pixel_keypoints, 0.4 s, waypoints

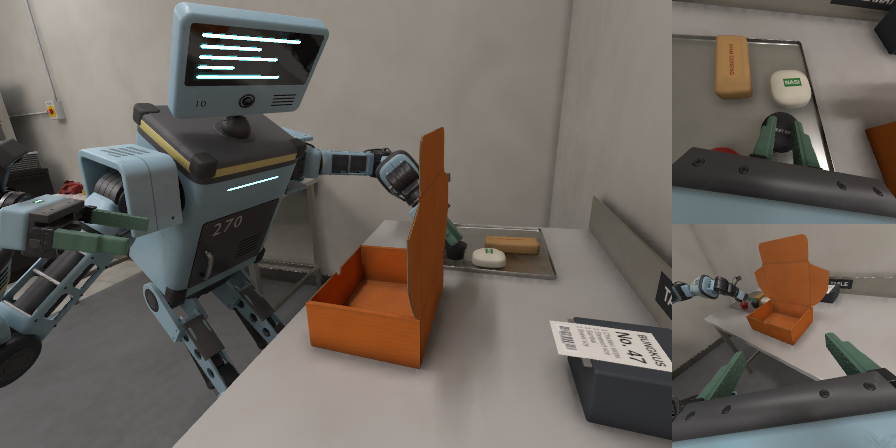R -285 13 483, 93 17 33, 29 22 -93, 110. L 302 37 889, 59 77 -24, -65 28 -71, 22. Base. Camera 376, -8 -95 -30

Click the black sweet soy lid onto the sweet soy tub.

R190490499306497499282532499 L590453479612517470624501511 B500500500
